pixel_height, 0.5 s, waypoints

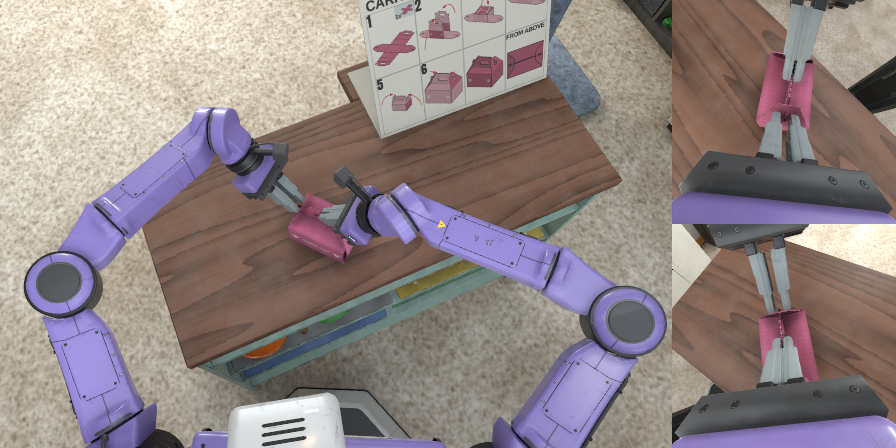R -18 916 374, -58 76 29, 45 0 89, 3. L -87 926 410, 57 77 -29, -45 0 -89, 13. Base. Camera 1018, -1 93 37, 100 1 0

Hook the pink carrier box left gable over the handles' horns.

R328216101500500500498 L295201093500500501500 B500500499
